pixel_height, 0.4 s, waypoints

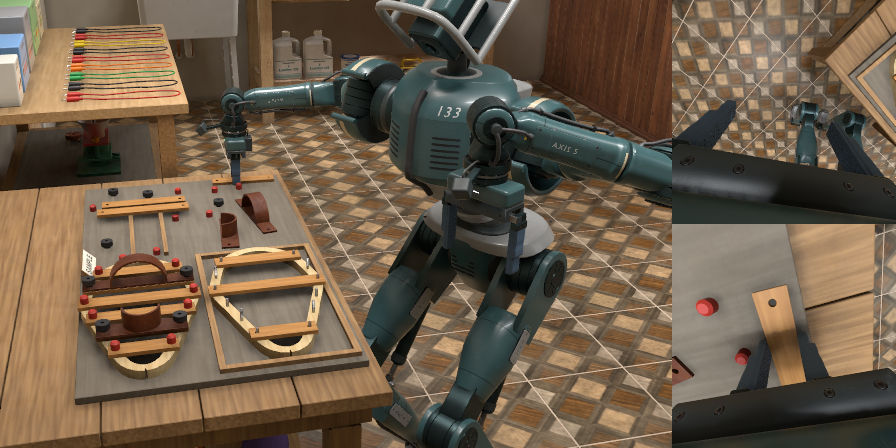R -262 827 2156, -1 100 1, -19 -1 98, 33. L 222 581 1200, 0 100 0, -69 0 72, 110. Base. Camera 855, 0 41 91, 100 0 0

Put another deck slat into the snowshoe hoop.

R235165065500500500467 L479251274 B500500500
